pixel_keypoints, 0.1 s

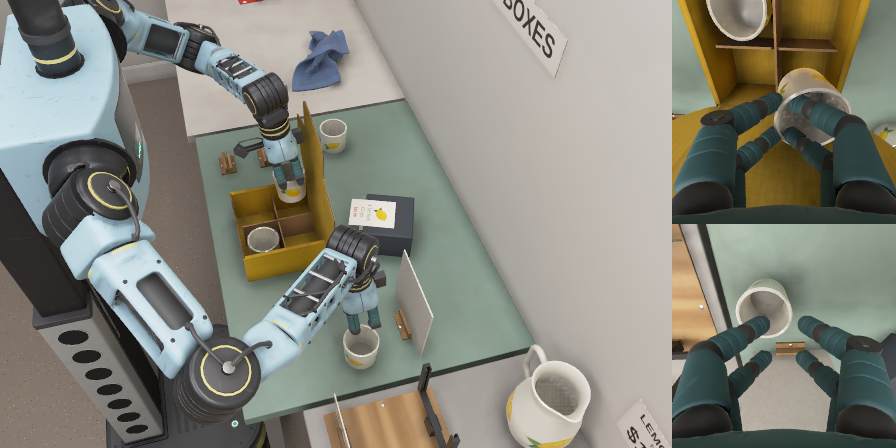R 43 170 1128, 8 58 81, -27 -77 58, 23, tips 19 -20 130, 19 20 131, -19 19 131, -19 -20 131. L -97 -94 1287, 16 66 74, -26 -69 67, 2, tips 18 10 130, 19 -8 130, -19 -9 130, -19 7 130. Base. Camera 1107, 0 -63 -78

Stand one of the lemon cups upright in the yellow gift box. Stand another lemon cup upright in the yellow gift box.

R518591509524650510519625507i500499500m500500500r500500500 L444384523456443519457449523t502487494i498521488m498519490r498480489 B500500500
